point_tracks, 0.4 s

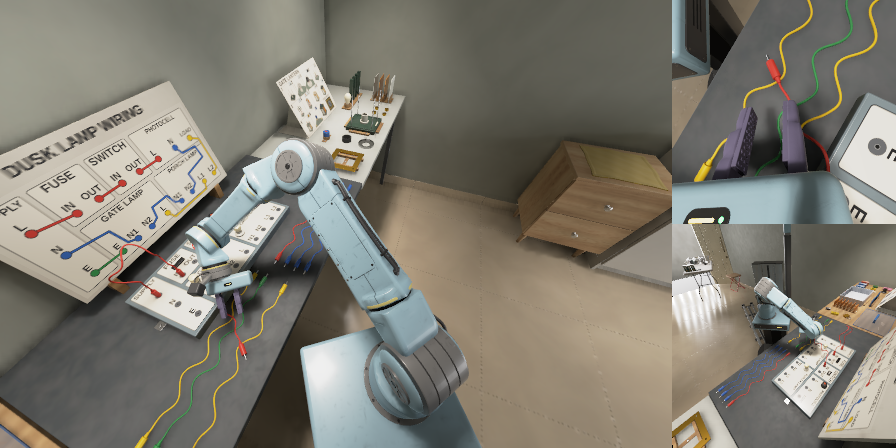R -276 222 601, 23 97 0, -96 22 -19, 27. Base. Camera 678, 0 -65 -76
0: (214.2, 264.8, 0.601)
1: (234.9, 308.5, 0.605)
2: (215.2, 314.1, 0.596)
base: (0.000, 0.000, 0.000)

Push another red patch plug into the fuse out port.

0: (208.8, 295.6, 0.572)
1: (239.2, 335.4, 0.584)
2: (219.2, 346.1, 0.569)
